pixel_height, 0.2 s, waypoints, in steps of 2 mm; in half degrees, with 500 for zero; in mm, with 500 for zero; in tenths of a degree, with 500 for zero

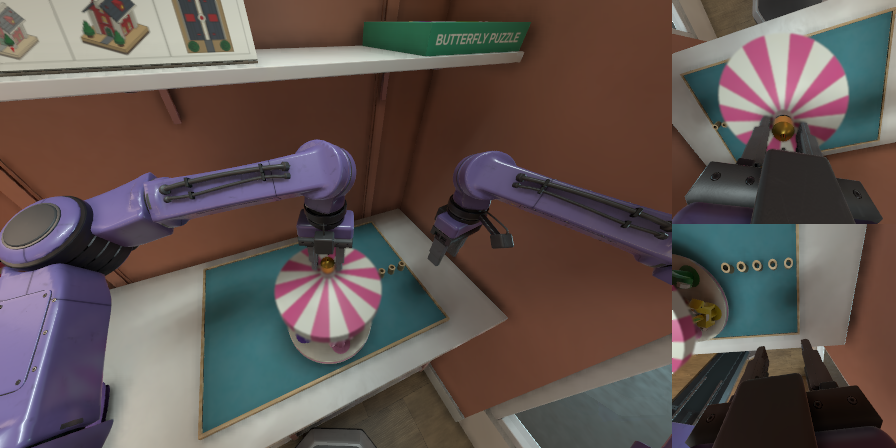R 253 408 344, 0 100 0, 87 0 49, 48. L -18 370 290, -1 100 0, -100 -1 5, 39. Base. Camera 1427, 0 67 74, 100 0 0

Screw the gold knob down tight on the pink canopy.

R442253510 L326261529500437500500 B500500500
